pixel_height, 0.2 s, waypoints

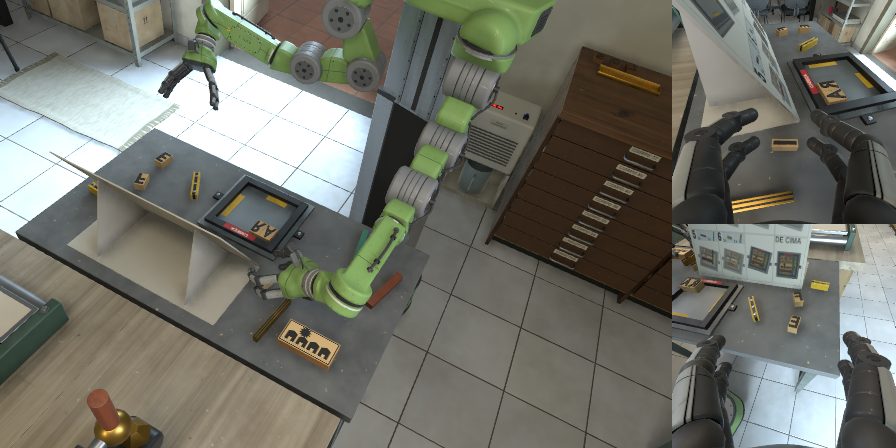R -299 869 1210, -16 60 -78, -98 0 20, 126, tips 18 -74 147, 18 74 147, -18 74 146, -18 -74 147. L -25 922 672, -62 55 56, 67 0 74, 58, tips 18 37 147, 18 -37 147, -18 -37 146, -18 36 147. Base. Camera 1007, 10 74 67, 99 -14 0

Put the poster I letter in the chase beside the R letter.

R189097138t500501500i500500500m500500500r500500500 L266270069500499500501t500500500i500500500m500500500r500500500 B500500500
